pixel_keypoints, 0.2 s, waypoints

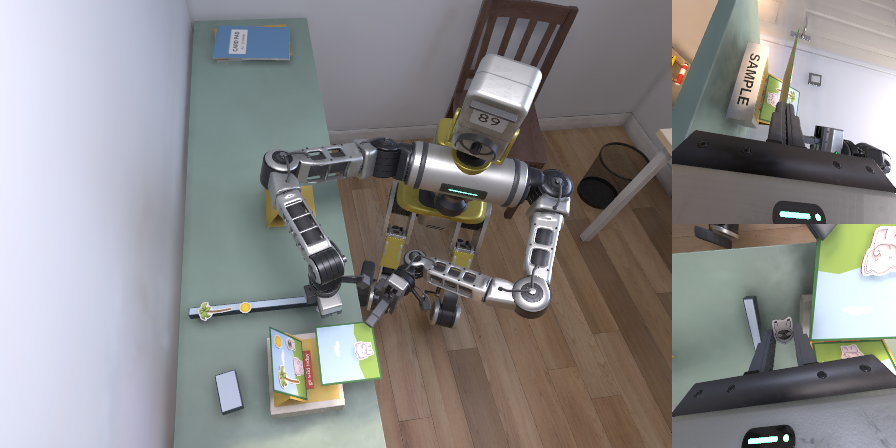R -31 200 1091, -6 55 83, 30 80 -51, 25. L 84 240 1102, -61 64 -47, 5 -56 -83, 0. Base. Camera 1142, 6 -55 -83

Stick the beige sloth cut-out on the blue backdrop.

R502602472498624473502646475 L560593500534644503533646497 B500500500
